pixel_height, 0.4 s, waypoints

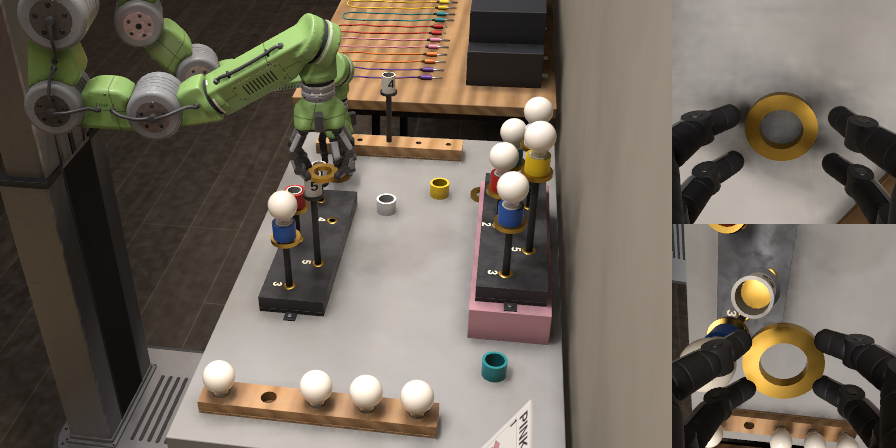R -57 836 1435, 0 100 0, 100 0 -1, 41, tips 19 -29 146, 18 28 146, -18 28 146, -18 -29 146. L -40 1090 1883, -1 100 -1, -33 0 94, 58, tips 19 37 147, 18 -37 147, -18 -37 147, -18 37 147. Base. Camera 1121, -2 56 83, 100 4 0

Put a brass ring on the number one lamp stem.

R311161276500500501485t500509497i500490498m500487497r500508498 L336164032500500500501t500500500i500500500m500500500r500500500
